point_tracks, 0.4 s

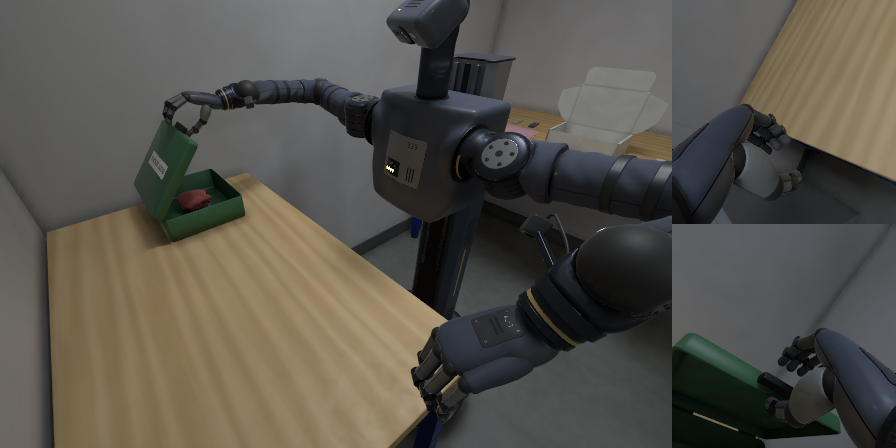R -439 -275 900, -59 80 6, -59 -38 -71, 44, tips 15 18 124, 21 76 125, 4 77 125, -13 77 122, -27 79 110. L 145 192 388, 2 83 56, 100 -2 -2, 36, tips 15 -21 124, 21 -72 125, 4 -72 125, -12 -73 122, -27 -75 109. Base. Camera 540, -2 -83 -56
0: (203.3, 90.0, 0.893)
1: (189.4, 131.9, 0.923)
2: (168.2, 118.4, 0.878)
3: (0.015, 0.018, 0.124)
4: (0.021, 0.076, 0.125)
5: (0.004, 0.077, 0.125)
6: (-0.013, 0.077, 0.122)
7: (-0.027, 0.079, 0.110)
10: (476.4, 314.6, 0.321)
11: (477.5, 380.6, 0.388)
12: (431.0, 381.0, 0.389)
13: (0.015, -0.021, 0.124)
14: (0.021, -0.072, 0.125)
15: (0.004, -0.072, 0.125)
16: (-0.012, -0.073, 0.122)
17: (-0.027, -0.075, 0.109)
base: (0.000, 0.000, 0.000)

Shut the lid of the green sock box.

0: (228.9, 110.4, 0.962)
1: (212.6, 147.9, 0.985)
2: (194.9, 134.9, 0.940)
10: (476.4, 315.1, 0.321)
11: (477.5, 381.1, 0.387)
12: (430.9, 381.4, 0.388)
13: (0.014, -0.021, 0.124)
15: (0.004, -0.073, 0.125)
